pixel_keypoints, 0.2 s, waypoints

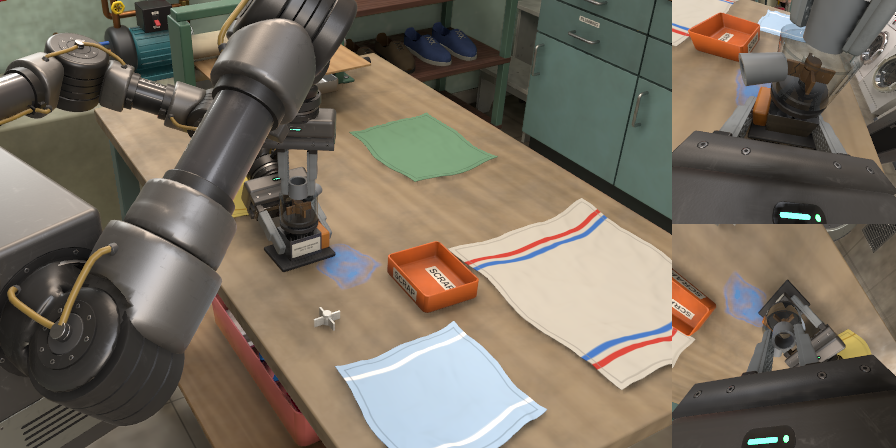R -58 -59 1213, -1 84 55, -100 -4 5, 28. L -53 22 1275, 44 78 -44, -87 26 -42, 72. Camera 736, 1 -84 -54

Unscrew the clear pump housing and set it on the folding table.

R460336500475444500448442500 L437436499443532502489512498
